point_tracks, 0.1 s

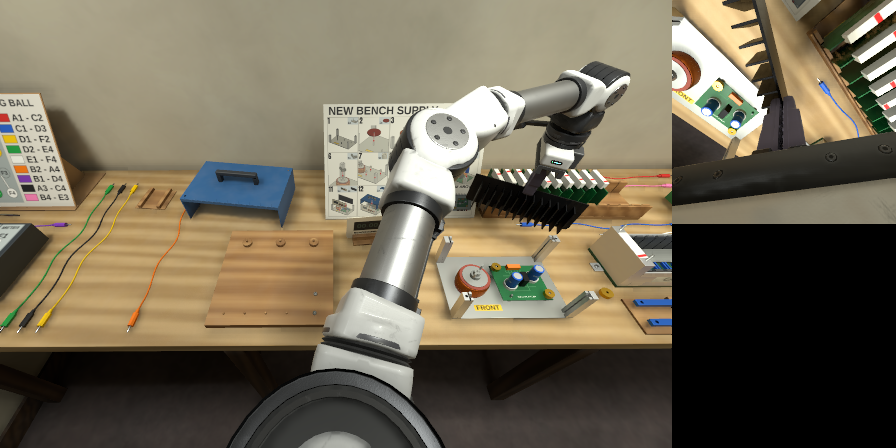R 436 -81 658, 0 67 75, 45 -66 59, 2. Base. Head 0 48. Camera 610, 0 -67 -74
0: (559.6, 140.4, 0.569)
1: (528.7, 190.0, 0.652)
2: (529.3, 184.3, 0.665)
base: (0.000, 0.000, 0.000)
head: (-0.001, 0.839)

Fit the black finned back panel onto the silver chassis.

0: (564.8, 132.9, 0.554)
1: (531.7, 184.2, 0.638)
2: (533.9, 179.5, 0.648)
